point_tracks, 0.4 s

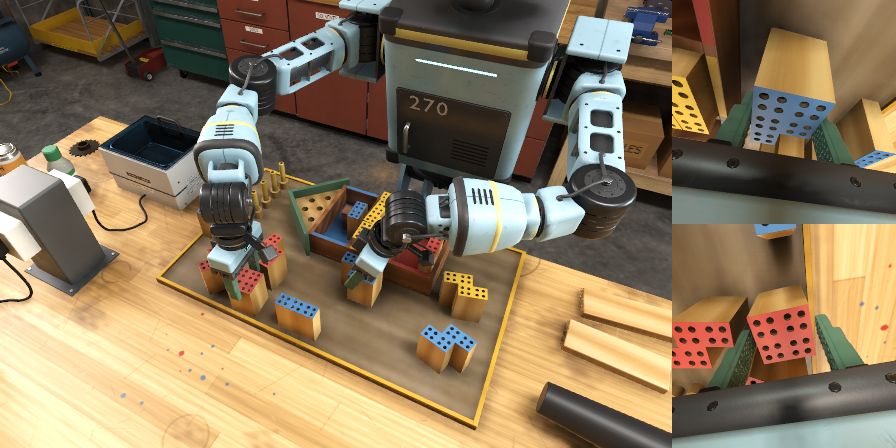R -181 112 893, 2 71 71, -38 66 -65, 64. L 45 98 911, -35 52 78, -45 64 -62, 55. Base. Camera 800, -2 -71 -71
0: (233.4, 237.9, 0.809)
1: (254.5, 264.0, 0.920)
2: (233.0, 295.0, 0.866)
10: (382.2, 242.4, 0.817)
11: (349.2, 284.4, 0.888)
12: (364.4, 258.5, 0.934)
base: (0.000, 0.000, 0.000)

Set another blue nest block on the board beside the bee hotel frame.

0: (233.7, 238.2, 0.809)
1: (254.6, 264.2, 0.921)
2: (233.2, 295.2, 0.867)
10: (382.3, 243.8, 0.820)
11: (350.5, 283.3, 0.894)
12: (363.2, 261.5, 0.933)
